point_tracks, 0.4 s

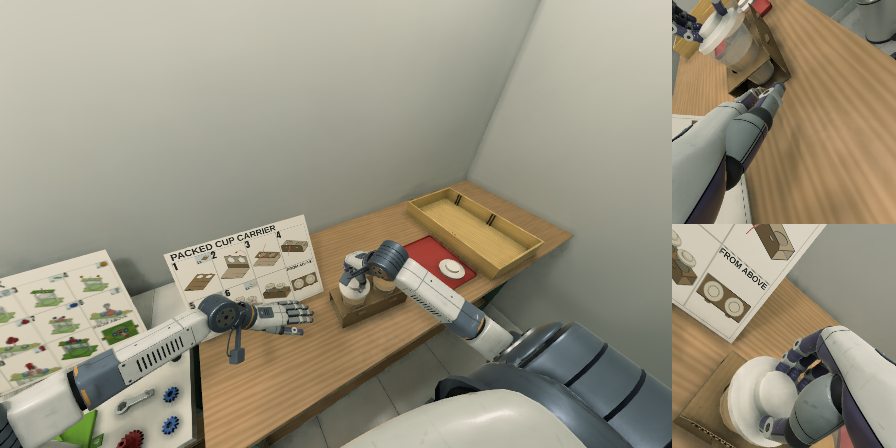R 57 176 699, 0 76 65, -47 -57 67, 45, tips 15 12 124, 21 73 125, 4 73 125, -12 66 122, -28 69 109. L -167 327 662, 0 76 65, -90 29 -34, 30, tips 55 -104 75, 27 -143 97, 4 -153 102, -18 -145 98, -40 -123 85. Base. Camera 1605, 0 -76 -65
0: (355.3, 253.5, 0.622)
1: (358.9, 287.4, 0.677)
2: (347.9, 271.9, 0.721)
3: (0.015, 0.012, 0.124)
4: (0.021, 0.073, 0.125)
5: (0.004, 0.073, 0.125)
6: (-0.012, 0.066, 0.122)
7: (-0.028, 0.069, 0.109)
10: (271.0, 313.8, 0.583)
11: (270.3, 337.7, 0.653)
12: (286.7, 330.0, 0.670)
13: (0.055, -0.104, 0.075)
14: (0.027, -0.143, 0.097)
15: (0.004, -0.153, 0.102)
16: (-0.018, -0.145, 0.098)
17: (-0.040, -0.123, 0.085)
base: (0.000, 0.000, 0.000)

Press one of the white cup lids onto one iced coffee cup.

0: (354.6, 257.9, 0.636)
1: (356.9, 288.9, 0.697)
2: (348.5, 276.9, 0.731)
3: (0.017, 0.021, 0.124)
4: (0.021, 0.066, 0.124)
5: (0.004, 0.070, 0.125)
7: (-0.028, 0.068, 0.109)
13: (0.056, -0.103, 0.075)
